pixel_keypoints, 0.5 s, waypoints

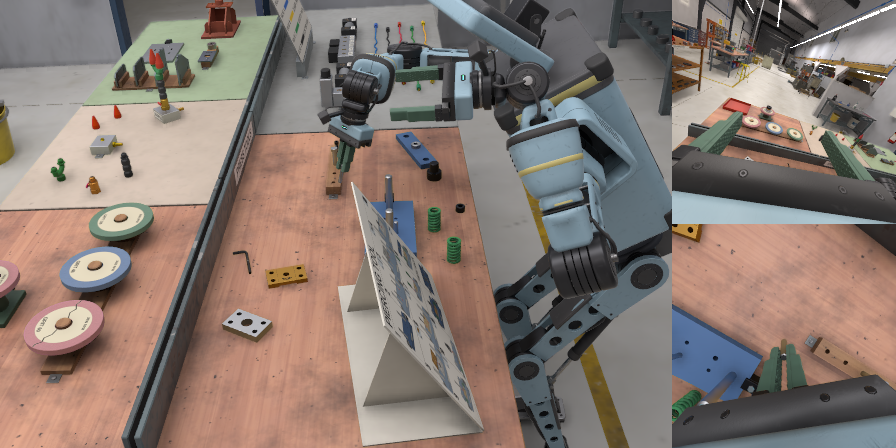R 18 -147 1866, -19 87 46, -67 -45 59, 8. L 109 -220 1255, -98 3 21, 13 -67 73, 110. Base. Camera 1013, -7 -84 -54

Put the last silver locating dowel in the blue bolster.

R541375447545444455539439453 L634299500
